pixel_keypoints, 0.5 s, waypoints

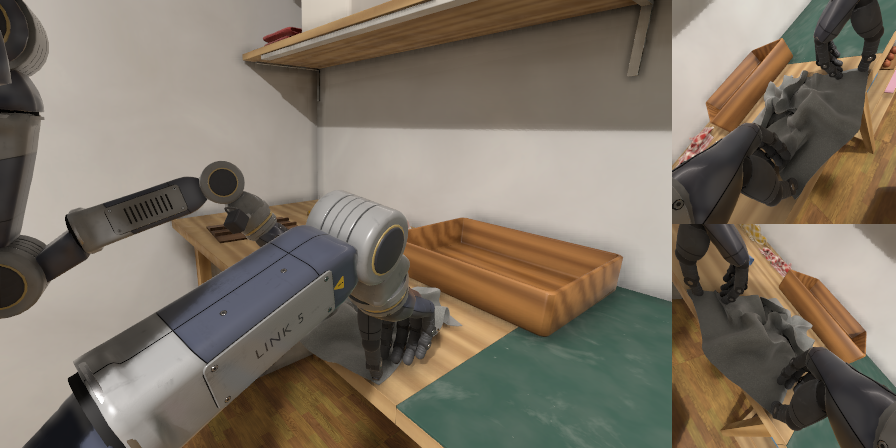R 61 177 468, 0 96 29, 49 -26 83, 24, tips 15 27 124, 21 65 126, 4 66 125, -12 66 122, -27 68 109. L -65 131 630, 1 96 27, -98 6 -17, 26, tips 15 -25 125, 21 -67 125, 4 -66 125, -13 -66 122, -27 -68 110. Base. Camera 1070, 1 -96 -27

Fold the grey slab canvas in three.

R546581489539716504548697476t501507500i500489500m500491500r500491500l500491500 L454514500450612503466610498t500490500i500509500m500509500r500511500l500511500 B500500500
